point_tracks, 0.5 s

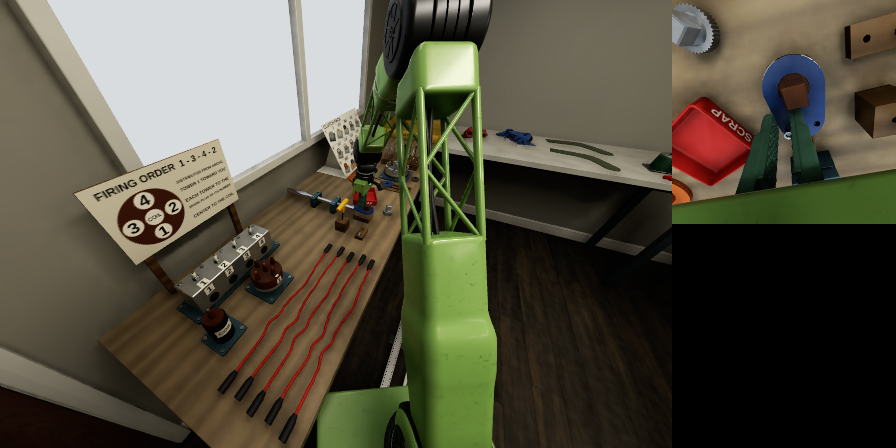R 112 -76 961, 0 77 64, -46 57 -68, 15. Base. Head -4 40. Camera 605, 0 -77 -64
0: (363.4, 180.3, 0.884)
1: (362.6, 203.2, 0.973)
2: (359.4, 207.4, 0.949)
base: (0.000, 0.000, 0.000)
head: (-0.072, 0.693)

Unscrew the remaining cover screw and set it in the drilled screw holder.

0: (360.0, 179.1, 0.886)
1: (359.6, 202.0, 0.974)
2: (356.4, 206.2, 0.951)
